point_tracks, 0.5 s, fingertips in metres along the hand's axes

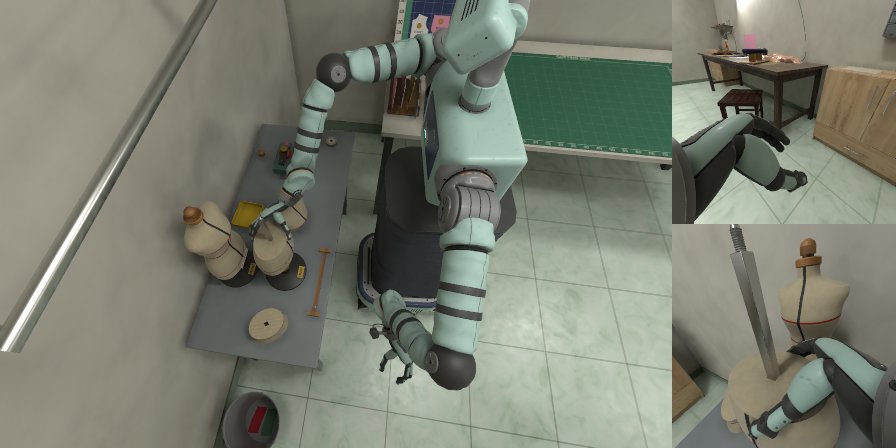R -191 42 950, 5 98 19, -100 4 5, 81, tips 12 -12 102, 17 94 102, 3 97 101. L 158 430 919, -39 86 33, -83 -48 27, 40, tips 13 -13 105, 18 -66 105, 4 -66 106. Base. Camera 1134, -2 -46 -89
0: (267.0, 196.7, 0.927)
1: (287.3, 236.5, 0.947)
2: (253.8, 237.7, 0.953)
3 thumb: (0.012, -0.012, 0.102)
4 index: (0.017, 0.094, 0.102)
5 middle: (0.003, 0.097, 0.101)
10: (409.5, 342.3, 0.878)
11: (380.8, 366.6, 0.927)
12: (399.3, 379.5, 0.910)
13 thumb: (0.013, -0.013, 0.105)
14 index: (0.018, -0.066, 0.105)
15 middle: (0.004, -0.066, 0.106)
base: (0.000, 0.000, 0.000)

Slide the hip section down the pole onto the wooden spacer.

0: (272.7, 209.7, 0.996)
1: (291.4, 246.5, 1.016)
2: (260.3, 247.5, 1.021)
3 thumb: (0.012, 0.010, 0.105)
4 index: (0.016, 0.074, 0.106)
5 middle: (0.004, 0.085, 0.103)
10: (409.7, 342.3, 0.879)
11: (380.9, 366.6, 0.928)
12: (399.6, 379.6, 0.911)
13 thumb: (0.013, -0.012, 0.105)
